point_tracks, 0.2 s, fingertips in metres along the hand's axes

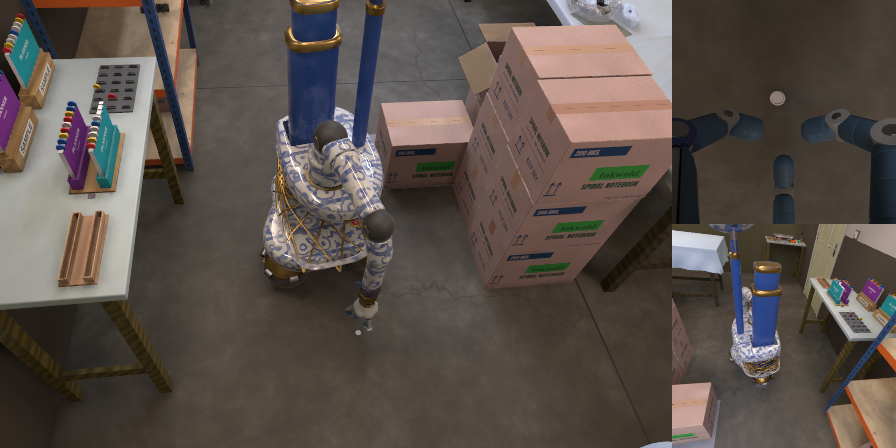R 103 365 1985, -6 58 81, 97 22 -8, 33, tips 0 -26 133, 21 12 132, -20 12 133. Base. Camera 1915, 6 -59 -80
0: (365.2, 303.9, 1.888)
1: (355.0, 316.5, 1.987)
2: (368.4, 319.8, 1.983)
3 thumb: (0.000, -0.026, 0.133)
4 index: (0.021, 0.012, 0.132)
5 middle: (-0.020, 0.012, 0.133)
base: (0.000, 0.000, 0.000)

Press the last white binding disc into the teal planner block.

0: (364.6, 307.2, 1.908)
1: (355.6, 319.9, 2.007)
2: (366.8, 322.6, 2.003)
3 thumb: (0.000, -0.024, 0.132)
4 index: (0.021, 0.012, 0.133)
5 middle: (-0.020, 0.013, 0.133)
